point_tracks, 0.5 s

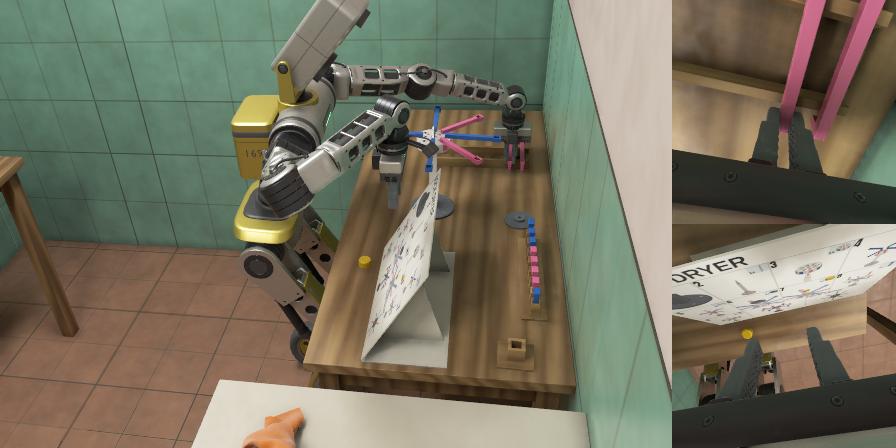R 131 -61 1542, 8 81 58, -18 58 -79, 46. L 544 -202 2161, 8 81 58, 98 6 -21, 11. Base. Camera 1165, -8 -81 -58
0: (392.1, 148.4, 1.473)
1: (395.4, 187.4, 1.568)
2: (392.1, 203.8, 1.516)
10: (511.9, 123.8, 2.092)
11: (514.2, 158.4, 2.158)
12: (504.0, 158.0, 2.164)
base: (0.000, 0.000, 0.000)

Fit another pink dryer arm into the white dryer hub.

10: (512.8, 111.1, 2.067)
11: (513.3, 146.5, 2.134)
12: (506.6, 146.1, 2.139)
